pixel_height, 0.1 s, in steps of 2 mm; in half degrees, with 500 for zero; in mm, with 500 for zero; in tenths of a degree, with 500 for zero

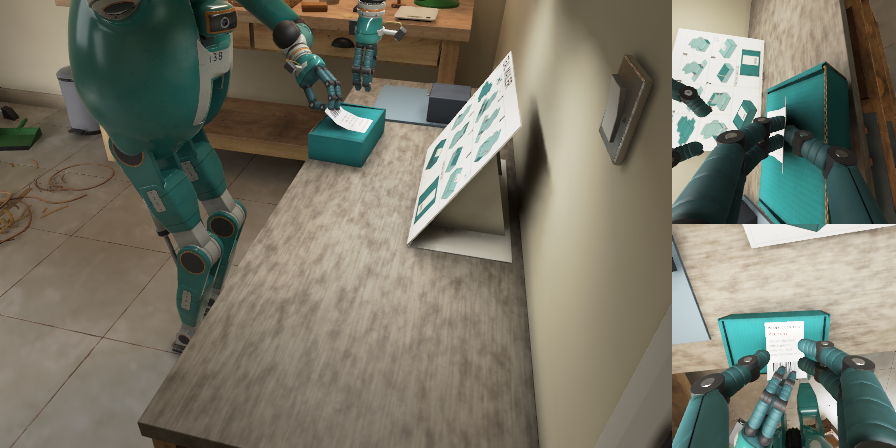R 79 403 1177, -1 100 1, -31 1 -95, 30, tips 0 -24 145, 12 23 147, -12 23 147. L 0 478 1205, 50 54 -67, -59 79 19, 0, tips 0 7 144, 12 -5 146, -12 -5 146. Base. Camera 1383, 1 57 82, 100 -2 0

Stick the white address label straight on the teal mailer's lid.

R365086483500500500499t500500500i500500500m500500500 L330106452500500500501t500478487i500521489m500516492 B500500500
